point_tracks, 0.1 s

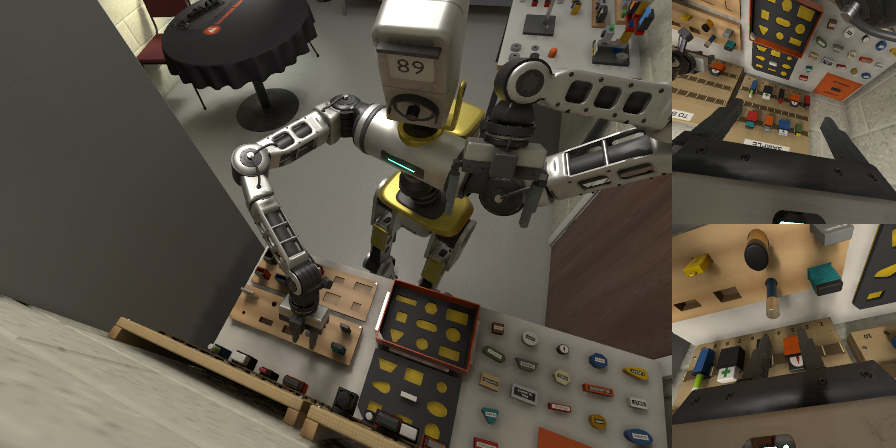R -79 291 830, -5 84 55, 92 25 -30, 36. L 258 -18 569, -4 89 45, 95 17 -26, 110. Base. Camera 969, -13 -53 -84
0: (303.1, 305.7, 0.764)
1: (293.4, 335.2, 0.838)
2: (313.4, 343.2, 0.821)
10: (504.0, 142.3, 0.514)
11: (526.7, 218.7, 0.552)
12: (445.8, 206.1, 0.586)
base: (0.000, 0.000, 0.000)

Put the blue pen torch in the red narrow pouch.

0: (305.6, 301.4, 0.792)
1: (297.9, 327.7, 0.874)
2: (317.2, 335.2, 0.856)
10: (503.9, 142.6, 0.514)
11: (526.6, 218.9, 0.552)
12: (445.8, 206.4, 0.586)
